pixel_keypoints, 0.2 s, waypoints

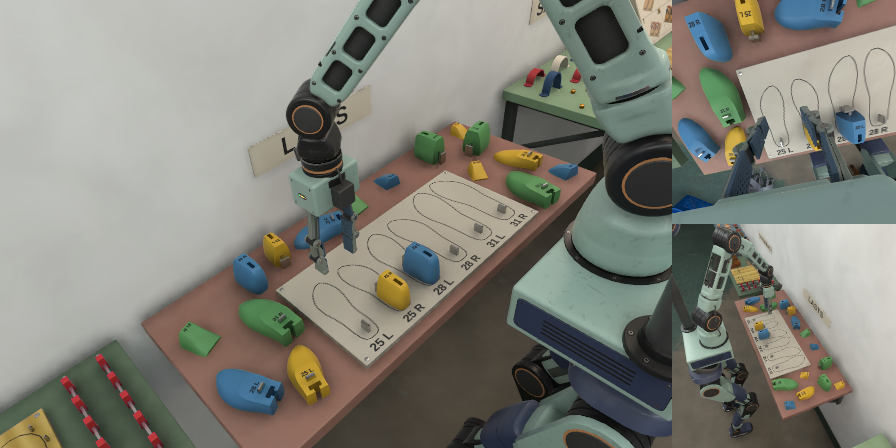R -1 49 886, 11 76 64, 72 -51 48, 58. Base. Camera 724, -10 -76 -64

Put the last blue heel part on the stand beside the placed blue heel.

R464459521455554519488522518 B500500500
